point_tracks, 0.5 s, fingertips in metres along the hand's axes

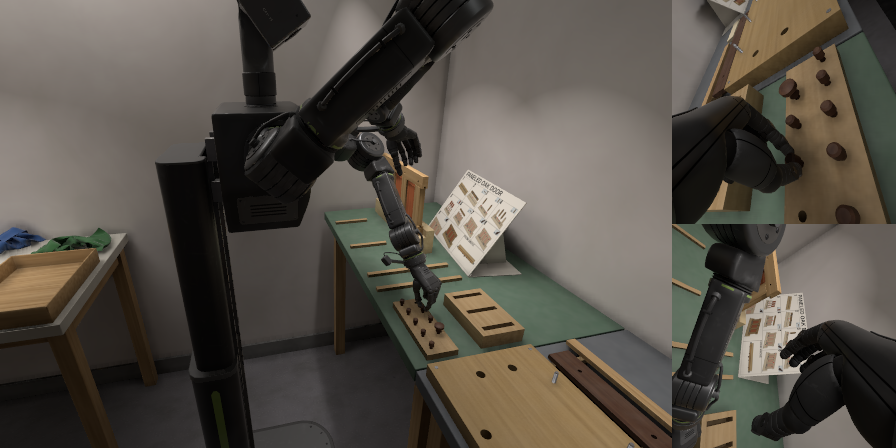R 170 -145 886, 30 89 34, 41 -44 80, 63, tips 13 2 104, 18 77 105, 3 77 105, -11 77 102, -23 78 90. L 246 231 988, 1 92 39, -62 -30 72, 1, tips 13 -29 104, 14 -50 105, 6 -37 55, -8 -33 50, -18 -33 45. Base. Camera 640, 0 -92 -39
0: (390.7, 118.1, 0.846)
1: (398.2, 170.6, 0.853)
2: (406.6, 160.4, 0.919)
3 thumb: (0.013, 0.002, 0.104)
4 index: (0.018, 0.077, 0.105)
5 middle: (0.003, 0.077, 0.105)
6 ring: (-0.011, 0.077, 0.102)
7 little: (-0.023, 0.078, 0.090)
10: (426.3, 267.9, 0.941)
11: (419.4, 303.3, 0.995)
12: (425.5, 306.8, 0.980)
13 thumb: (0.013, -0.029, 0.104)
14 index: (0.014, -0.050, 0.105)
15 middle: (0.006, -0.037, 0.055)
16 ring: (-0.008, -0.033, 0.050)
17 little: (-0.018, -0.033, 0.045)
base: (0.000, 0.000, 0.000)

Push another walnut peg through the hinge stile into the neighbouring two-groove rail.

3 thumb: (0.013, 0.001, 0.104)
10: (426.9, 261.6, 0.934)
11: (420.0, 297.7, 0.988)
12: (425.9, 301.0, 0.974)
13 thumb: (0.014, -0.041, 0.100)
14 index: (0.015, -0.039, 0.101)
15 middle: (0.006, -0.038, 0.053)
16 ring: (-0.008, -0.034, 0.048)
17 little: (-0.018, -0.034, 0.044)
